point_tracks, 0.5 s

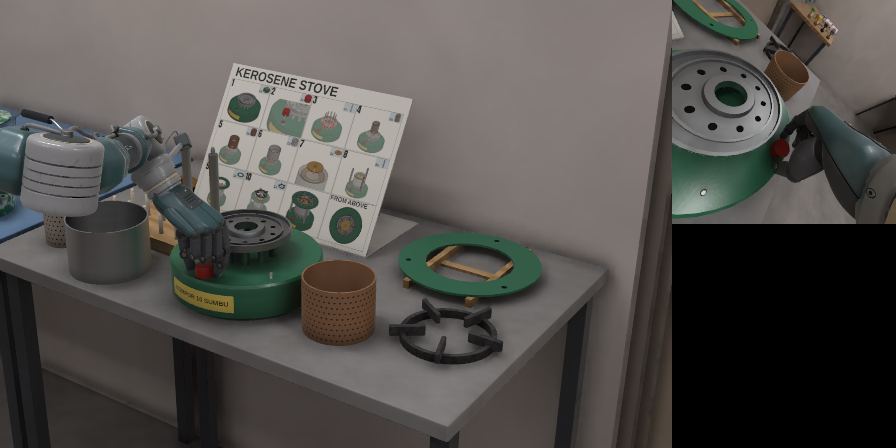R -212 66 1716, 0 90 43, 89 19 -41, 21, tips 14 22 124, 17 72 126, 7 44 73, -10 41 65, -22 40 59. Base. Camera 840, 1 -91 -40
0: (199.1, 195.8, 1.665)
1: (192.8, 261.4, 1.724)
2: (214.1, 266.5, 1.708)
3: (0.014, 0.022, 0.124)
4: (0.017, 0.072, 0.126)
5: (0.007, 0.044, 0.073)
6: (-0.010, 0.041, 0.065)
7: (-0.022, 0.040, 0.059)
base: (0.000, 0.000, 0.000)

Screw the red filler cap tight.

0: (199.2, 195.8, 1.665)
1: (198.2, 262.8, 1.720)
2: (208.7, 265.3, 1.712)
3: (0.004, 0.041, 0.124)
4: (0.026, 0.054, 0.124)
7: (-0.021, 0.040, 0.059)
